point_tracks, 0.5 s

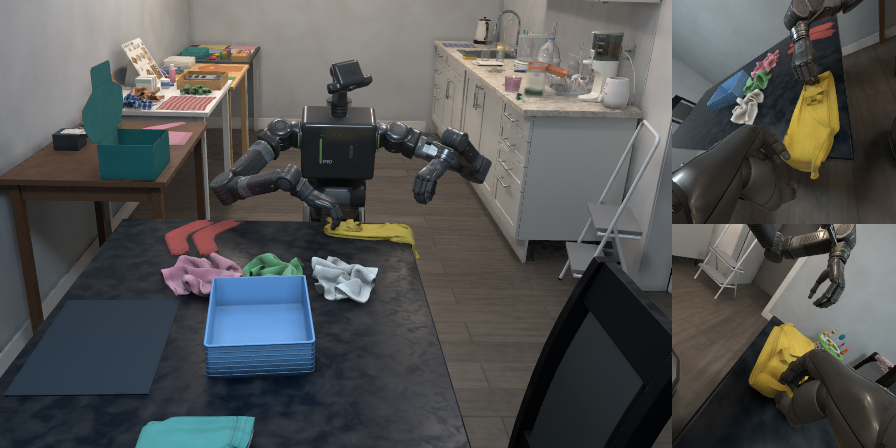R -21 4 2291, 17 91 37, 99 -16 -6, 3, tips 16 43 121, 21 60 125, 4 60 125, -12 57 122, -28 58 109. L 302 -87 2267, -2 93 37, 81 -20 55, 31, tips 15 -24 124, 21 -70 126, 4 -70 125, -13 -71 122, -28 -72 109. Base. Camera 1632, 2 -93 -37
0: (322.7, 191.5, 2.247)
1: (325.5, 224.6, 2.292)
2: (332.1, 223.6, 2.291)
3: (0.016, 0.043, 0.121)
4: (0.021, 0.060, 0.125)
5: (0.004, 0.060, 0.125)
6: (-0.012, 0.057, 0.122)
7: (-0.028, 0.058, 0.109)
10: (426.4, 163.3, 2.223)
11: (429.3, 195.9, 2.281)
12: (418.3, 198.6, 2.253)
13: (0.015, -0.024, 0.124)
14: (0.021, -0.070, 0.126)
15: (0.004, -0.070, 0.125)
16: (-0.013, -0.071, 0.122)
17: (-0.028, -0.072, 0.109)
base: (0.000, 0.000, 0.000)

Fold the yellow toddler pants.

0: (307.4, 190.3, 2.244)
1: (314.9, 222.9, 2.289)
2: (320.5, 221.4, 2.287)
3: (0.017, 0.056, 0.116)
4: (0.020, 0.046, 0.121)
5: (0.005, 0.055, 0.123)
6: (-0.012, 0.054, 0.122)
7: (-0.028, 0.055, 0.109)
10: (426.2, 163.2, 2.223)
11: (429.2, 195.8, 2.281)
12: (418.1, 198.5, 2.253)
17: (-0.028, -0.073, 0.109)
